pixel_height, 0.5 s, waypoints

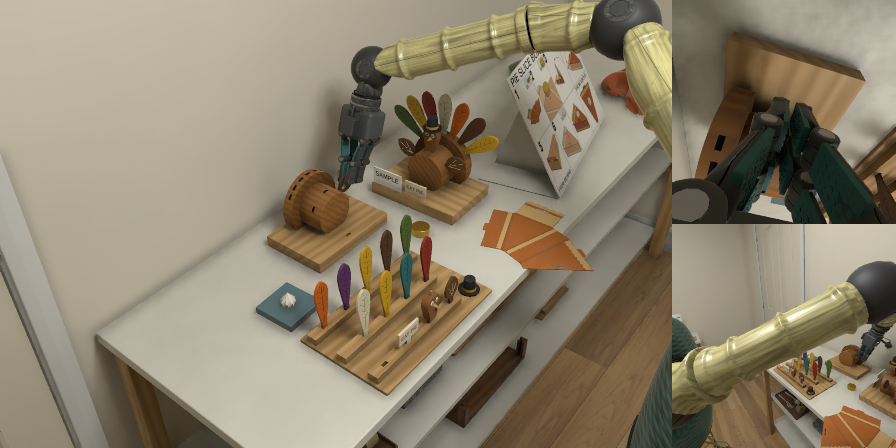R -4 856 1315, -22 94 -26, 75 -1 -66, 5. Base. Camera 966, -3 60 80, 100 4 0

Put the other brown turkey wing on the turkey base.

R351169120501500501511 B500500500
